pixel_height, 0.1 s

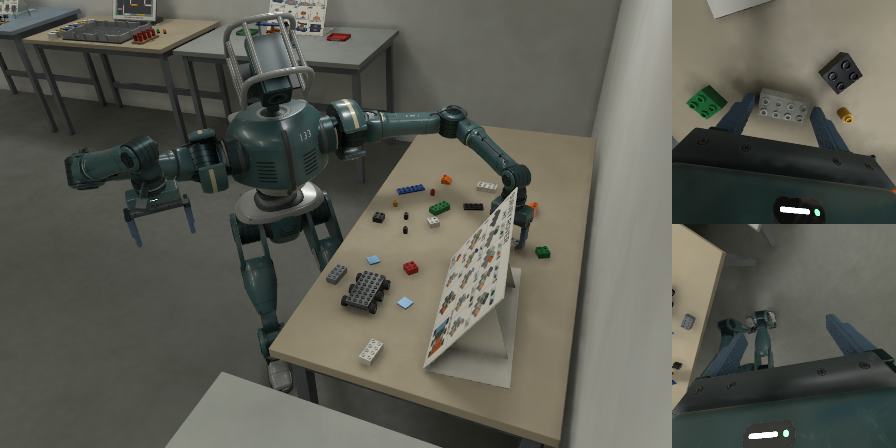R -443 691 982, 0 100 0, -94 0 -35, 110. L 439 973 1256, 0 100 0, -71 0 71, 78. Base. Camera 996, -4 58 82, 100 7 0

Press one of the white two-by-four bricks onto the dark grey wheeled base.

R165233306 L507239017500500500500
